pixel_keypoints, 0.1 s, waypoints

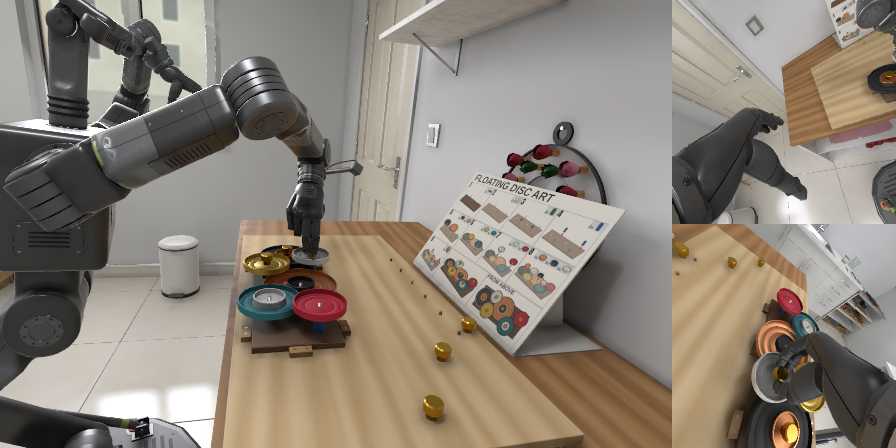R -55 49 808, -7 96 27, -5 27 -96, 18, tips 14 30 124, 24 64 125, 6 63 126, -10 43 56, -22 42 50. L -413 -297 1020, -7 96 27, -89 7 -46, 96, tips 15 12 123, 21 -106 124, 4 -106 125, -13 -107 122, -28 -104 102. Base. Camera 372, 7 -96 -27

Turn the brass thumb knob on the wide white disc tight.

R478452498476528490474534507t501508498i499496499m500495498r500499500l501499500 L351274500331340500375344500 B500500500
